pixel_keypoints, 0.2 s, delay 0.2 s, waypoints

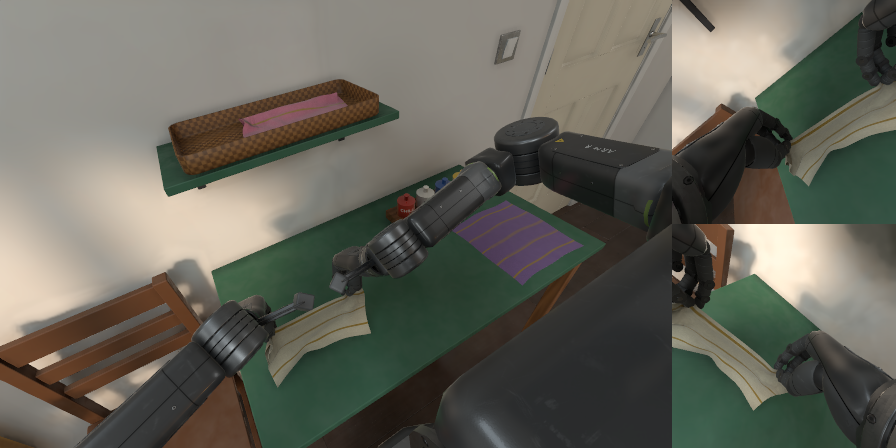R 29 144 649, 3 78 63, -59 -49 64, 0, tips 16 46 122, 24 55 125, 3 52 123, -10 43 56, -22 42 51. L -129 217 591, 17 71 68, 41 57 -71, 0, tips 19 -54 120, 24 -62 126, 5 -43 118, -10 -43 56, -22 -41 51. Base. Camera 1416, -10 -75 -66

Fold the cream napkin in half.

R503537577507597572502588570t502521490i497486494m501491495r500500500l500500500 L411603590431656577430645576t500484491i497518493m500501499r500500500l500500500 B500500500
